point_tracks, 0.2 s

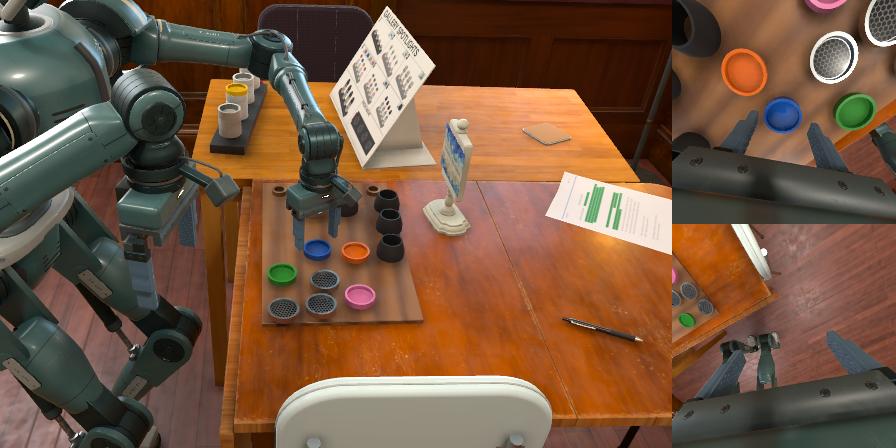R -199 50 806, -4 81 58, -20 56 -80, 110. L -38 25 1315, -4 81 58, -82 30 -49, 67. Base. Camera 838, 5 -81 -58
0: (156.9, 179.0, 0.737)
1: (188.5, 233.6, 0.859)
2: (144.9, 300.5, 0.754)
10: (317.1, 183.3, 1.245)
11: (296.5, 242.9, 1.293)
12: (333.9, 228.9, 1.336)
base: (0.000, 0.000, 0.000)

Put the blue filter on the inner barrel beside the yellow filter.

0: (157.1, 179.0, 0.737)
1: (188.6, 233.6, 0.859)
2: (145.1, 300.5, 0.754)
10: (318.6, 190.6, 1.257)
11: (298.0, 249.6, 1.304)
12: (335.1, 235.7, 1.346)
